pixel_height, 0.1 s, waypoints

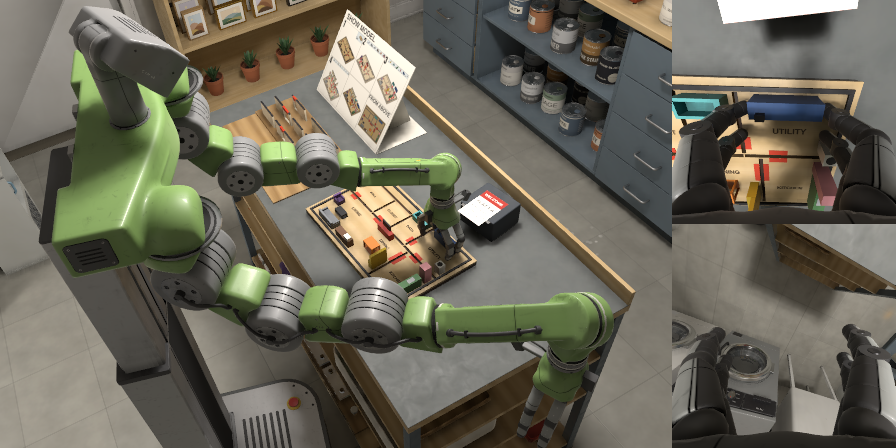R 271 1055 531, 0 100 0, 61 0 79, 126, tips 18 -74 147, 18 74 147, -18 74 147, -18 -74 147. L 153 1307 1135, 0 100 1, 52 0 -85, 77, tips 18 48 147, 18 -45 147, -18 -53 147, -18 53 147. Base. Camera 1353, -7 73 68, 100 10 0

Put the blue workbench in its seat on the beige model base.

R551402298499499500500 L440240046500500500504t500503500i500498500m500497500r500503500 B500500500
